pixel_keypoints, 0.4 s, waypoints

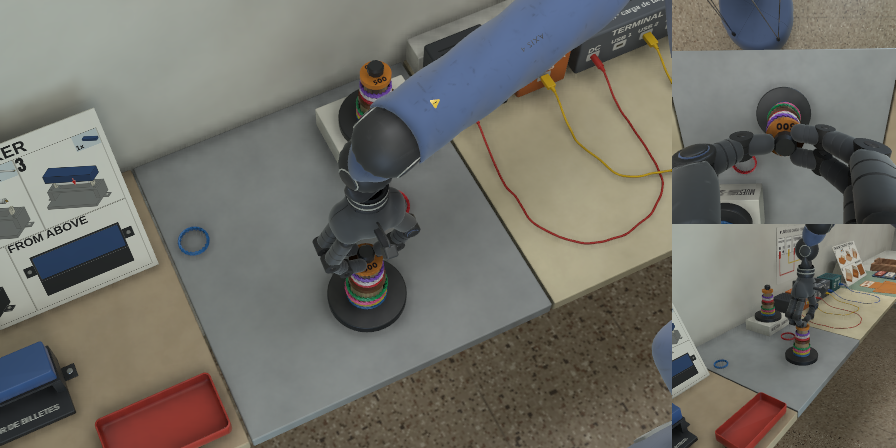R 47 49 1618, 2 49 87, -94 32 -15, 17, tips 0 -22 158, 15 17 160, -15 18 160. Base. Camera 1584, -3 -48 -88

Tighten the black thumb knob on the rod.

R529489499536549496522542503t500505497i500496498m500495498 B500500500
